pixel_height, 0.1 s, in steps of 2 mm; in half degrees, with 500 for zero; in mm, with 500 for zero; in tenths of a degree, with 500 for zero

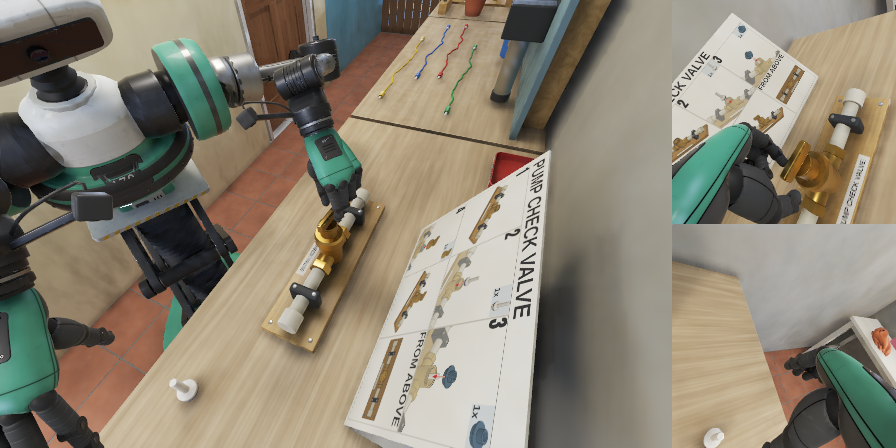R -277 349 76, 0 100 0, 32 0 -95, 96, tips 15 -12 123, 21 106 124, 4 106 125, -13 107 122, -28 104 102. L -31 410 391, 1 100 0, -48 0 88, 17, tips 15 -27 124, 15 -74 125, 6 -43 74, -10 -40 66, -21 -39 59. Base. Camera 1396, -4 76 65, 100 5 0

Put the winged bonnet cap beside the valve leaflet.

R095388523 L328209492499482500496t500498500i500507500m500500501r500501500l500500500 B500500500
